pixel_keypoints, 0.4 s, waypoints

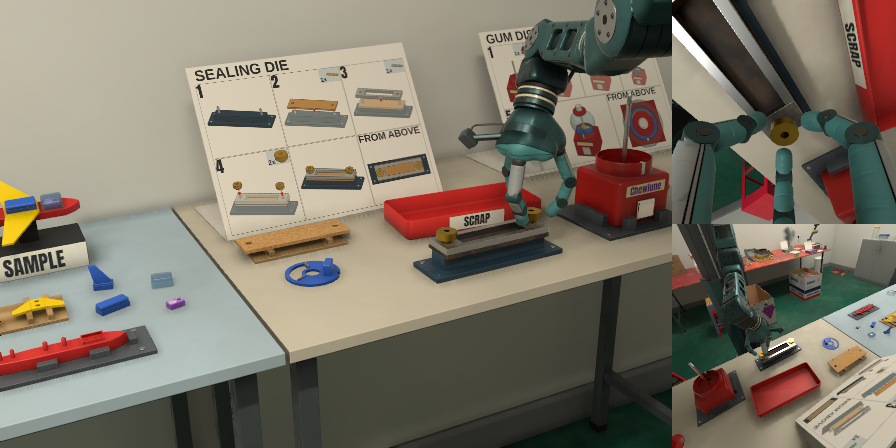R 298 -24 1244, 11 89 45, 60 -42 68, 40, tips 0 -28 153, 25 14 153, -25 14 152. Base. Camera 517, -4 -93 -37

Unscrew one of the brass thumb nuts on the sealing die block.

R688362508672479518714469483t500500500i500500500m500500500 B500500500
